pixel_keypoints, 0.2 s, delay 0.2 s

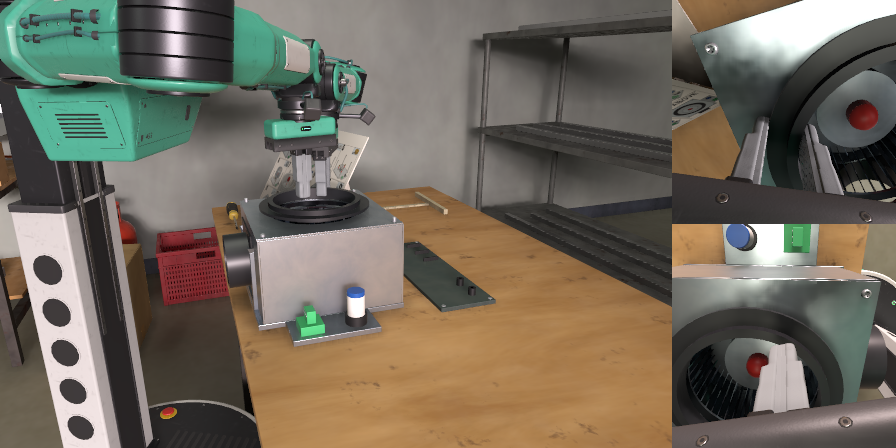R -57 -58 892, 3 96 30, -89 16 -43, 0. L -26 -74 1066, 2 95 31, -17 31 -94, 26. Base. Camera 439, -3 -95 -30

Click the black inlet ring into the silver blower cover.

R463342500473447501460449499 L485361502485450514488447491 B500500500
